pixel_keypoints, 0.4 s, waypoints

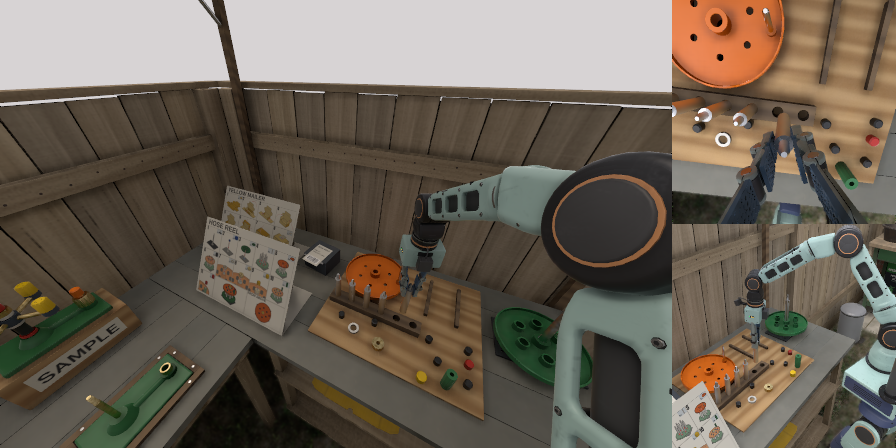R 217 193 663, 0 81 58, 100 4 -6, 20. Base. Camera 727, 0 -82 -57

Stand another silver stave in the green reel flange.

R622553409604599419612600419 B500500500
